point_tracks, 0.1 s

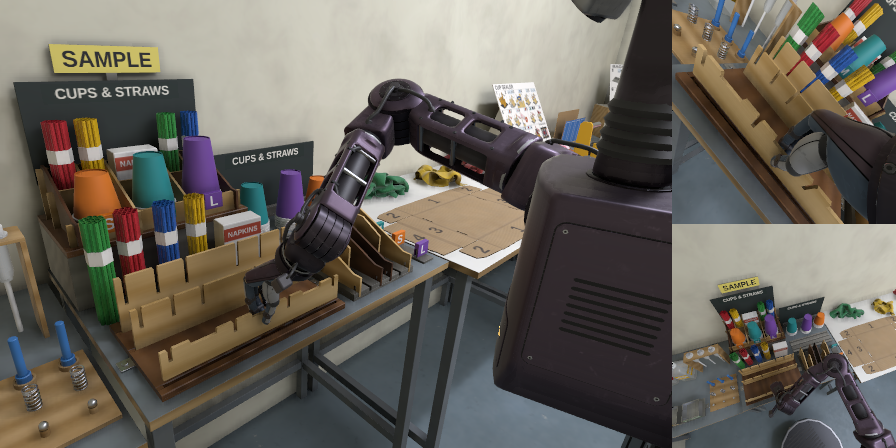R -118 149 697, -7 91 41, -83 -28 48, 1, tips 14 33 105, 17 47 106, 3 45 105, -10 42 102, -24 42 92. Base. Camera 452, 5 -92 -39
0: (262.2, 249.6, 0.647)
1: (267.0, 317.2, 0.692)
2: (257.4, 312.3, 0.701)
3: (0.014, 0.033, 0.105)
4: (0.017, 0.047, 0.106)
5: (0.003, 0.045, 0.105)
6: (-0.010, 0.042, 0.102)
7: (-0.024, 0.042, 0.092)
base: (0.000, 0.000, 0.000)

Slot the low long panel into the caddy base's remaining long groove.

0: (262.9, 257.5, 0.652)
1: (266.9, 323.9, 0.697)
2: (257.6, 319.1, 0.707)
3: (0.014, 0.042, 0.101)
4: (0.017, 0.041, 0.103)
5: (0.004, 0.043, 0.104)
6: (-0.010, 0.041, 0.102)
7: (-0.024, 0.043, 0.092)
